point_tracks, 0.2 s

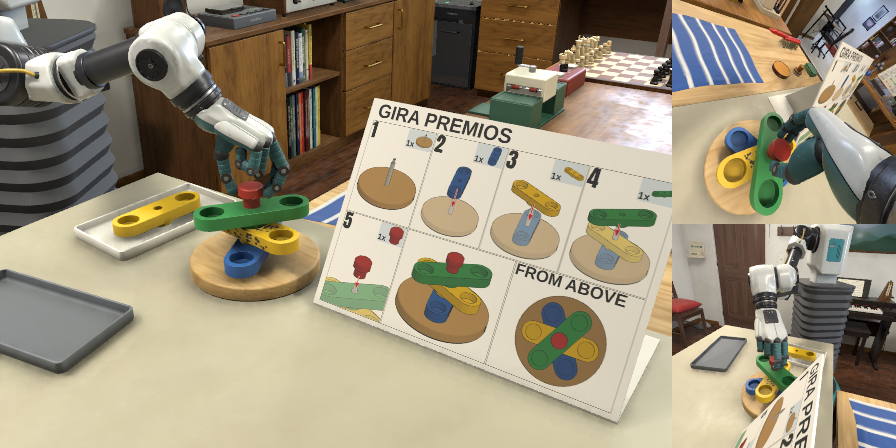R -125 -55 1029, 0 90 44, 100 1 -2, 38, tips 15 20 125, 24 72 125, 6 73 125, -10 42 56, -22 42 51. Base. Camera 544, 0 -90 -44
0: (245.1, 105.8, 0.976)
1: (230.2, 185.1, 1.029)
2: (269.6, 185.3, 1.028)
3: (0.015, 0.020, 0.125)
4: (0.024, 0.072, 0.125)
5: (0.006, 0.073, 0.125)
6: (-0.010, 0.042, 0.056)
7: (-0.022, 0.042, 0.051)
base: (0.000, 0.000, 0.000)

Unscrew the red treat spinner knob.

0: (245.8, 105.7, 0.976)
1: (232.8, 180.9, 1.043)
2: (268.7, 189.1, 1.016)
3: (0.015, 0.017, 0.125)
4: (0.024, 0.075, 0.125)
5: (0.006, 0.076, 0.125)
6: (-0.010, 0.041, 0.060)
7: (-0.022, 0.041, 0.054)
